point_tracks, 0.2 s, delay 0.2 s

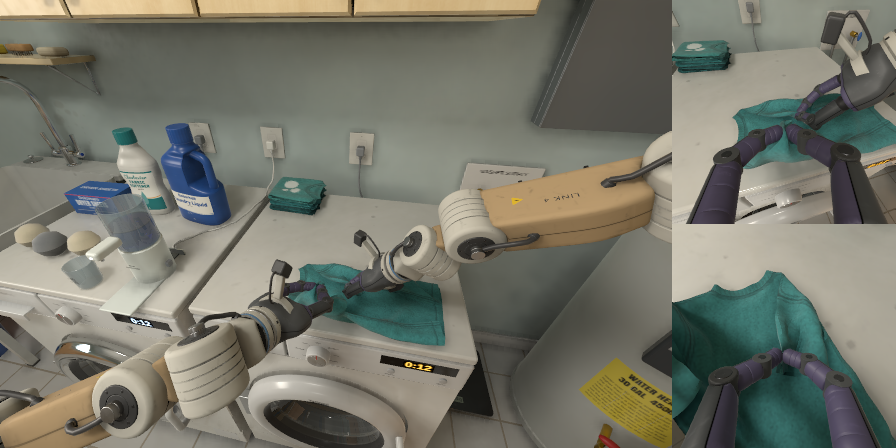R 36 130 587, -43 37 82, 68 -46 57, 0, tips 0 -9 144, 0 5 144. L -38 118 489, 39 -12 91, 91 20 -36, 0, tips 0 9 144, 0 -7 144. Base. Head -3 36. Camera 491, 0 -81 -58
0: (383.6, 269.9, 0.489)
1: (348.6, 285.3, 0.582)
2: (354.5, 280.0, 0.593)
3: (0.000, -0.009, 0.144)
4: (0.000, 0.005, 0.144)
10: (275.2, 316.3, 0.380)
11: (319.2, 289.2, 0.485)
12: (309.5, 286.0, 0.493)
13: (0.000, 0.009, 0.144)
14: (0.000, -0.007, 0.144)
base: (0.000, 0.000, 0.000)
head: (-0.050, 0.621)

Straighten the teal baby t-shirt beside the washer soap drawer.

0: (381.8, 260.3, 0.486)
1: (346.8, 276.7, 0.579)
2: (352.8, 271.5, 0.590)
3: (0.000, 0.007, 0.136)
4: (0.000, -0.016, 0.132)
10: (275.2, 316.3, 0.379)
11: (319.2, 289.2, 0.485)
12: (309.5, 286.0, 0.493)
13: (0.000, -0.006, 0.136)
14: (0.000, 0.015, 0.132)
